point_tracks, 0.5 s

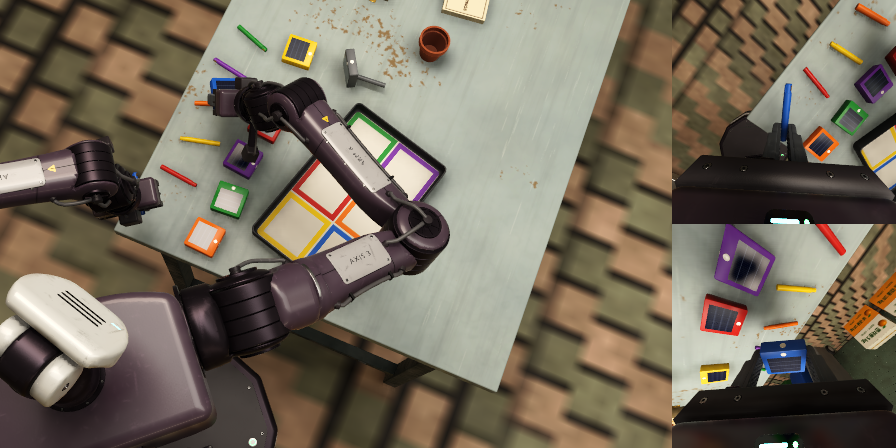R -201 -236 1559, -42 -20 89, -91 5 -42, 59. L -358 -33 1504, 1 11 99, 98 -22 2, 9. Camera 1561, 10 -27 -96
0: (249.6, 103.0, 1.452)
1: (248.7, 98.8, 1.575)
2: (208.5, 98.5, 1.542)
10: (121.7, 195.7, 1.385)
11: (146.9, 203.5, 1.504)
12: (131.6, 206.9, 1.504)

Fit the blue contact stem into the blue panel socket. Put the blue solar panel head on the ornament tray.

0: (242.6, 117.3, 1.427)
1: (220.0, 111.7, 1.536)
2: (189.6, 119.1, 1.495)
10: (102.5, 191.7, 1.367)
11: (133.7, 199.1, 1.485)
12: (123.2, 197.9, 1.487)
